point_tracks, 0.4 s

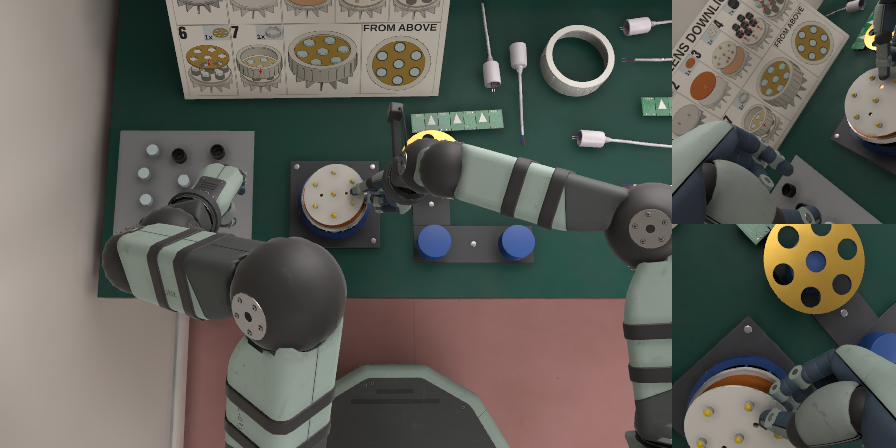R 35 -49 1072, -79 9 61, 61 21 76, 0, tips 13 35 104, 20 45 105, 5 46 104, -9 36 48. L -137 -26 974, 6 26 96, -25 94 -24, 19, tips 13 -17 104, 13 -62 105, 6 -37 62, -8 -34 56. Base. Camera 1106, 1 -23 -97
0: (427.5, 180.9, 0.999)
1: (354.5, 189.1, 1.065)
2: (362.3, 192.4, 1.080)
3: (0.013, 0.035, 0.104)
4: (0.020, 0.045, 0.105)
5: (0.005, 0.046, 0.104)
6: (-0.009, 0.036, 0.048)
10: (215.5, 175.5, 0.859)
11: (230.7, 217.2, 0.970)
12: (238.7, 190.5, 0.979)
13: (0.013, -0.017, 0.104)
14: (0.013, -0.062, 0.105)
15: (0.006, -0.037, 0.062)
16: (-0.008, -0.034, 0.056)
base: (0.000, 0.000, 0.000)

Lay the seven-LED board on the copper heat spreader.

0: (427.5, 182.8, 1.007)
1: (355.1, 190.8, 1.072)
2: (362.9, 194.0, 1.087)
3: (0.014, 0.046, 0.100)
4: (0.019, 0.040, 0.103)
5: (0.005, 0.042, 0.102)
6: (-0.009, 0.036, 0.047)
10: (215.5, 175.5, 0.859)
11: (230.6, 217.2, 0.970)
12: (238.6, 190.5, 0.979)
15: (0.006, -0.037, 0.063)
16: (-0.008, -0.033, 0.055)
